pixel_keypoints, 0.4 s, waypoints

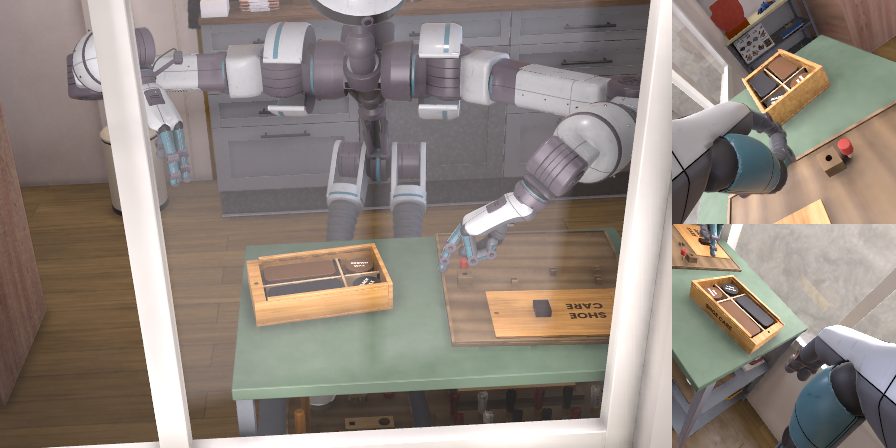R -347 -129 1964, 4 88 48, 44 41 -80, 119, tips 21 -14 152, 30 130 154, 6 130 155. L 284 86 1783, 3 88 47, 100 -3 0, 0, tips 44 -96 117, 40 -136 150, 7 -50 80. Camera 1002, -4 -88 -47

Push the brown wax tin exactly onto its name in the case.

R328328500t500500500i500500500m500500500 L579456534583537533572537532t501500500i500500500m500500500
